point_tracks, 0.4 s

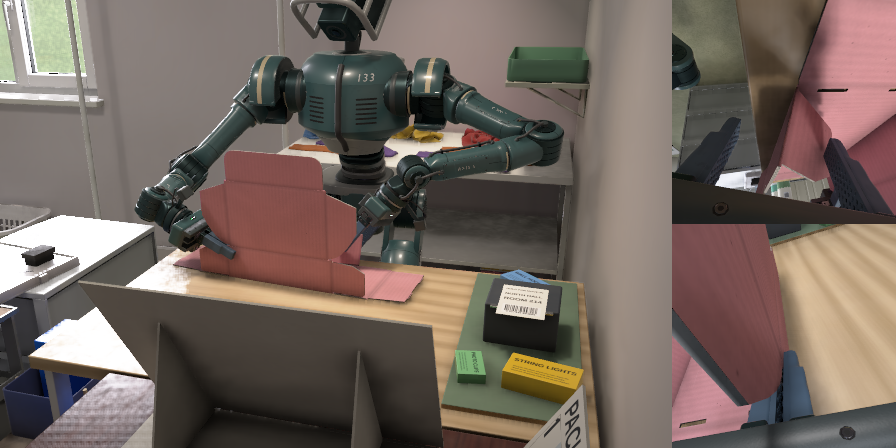R -222 59 1425, 85 49 -19, -38 33 -86, 2. L 37 44 1494, -61 74 28, -39 3 -92, 76. Base. Camera 594, -2 -94 -34
0: (183.9, 223.3, 1.448)
1: (232.6, 249.0, 1.435)
2: (227.1, 252.9, 1.415)
10: (386.2, 202.3, 1.460)
11: (343.8, 244.0, 1.449)
12: (359.5, 241.6, 1.538)
base: (0.000, 0.000, 0.000)

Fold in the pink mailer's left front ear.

0: (183.8, 223.4, 1.448)
1: (232.1, 249.3, 1.434)
2: (227.2, 252.7, 1.416)
10: (385.6, 202.1, 1.462)
11: (343.3, 243.8, 1.451)
12: (359.0, 241.6, 1.539)
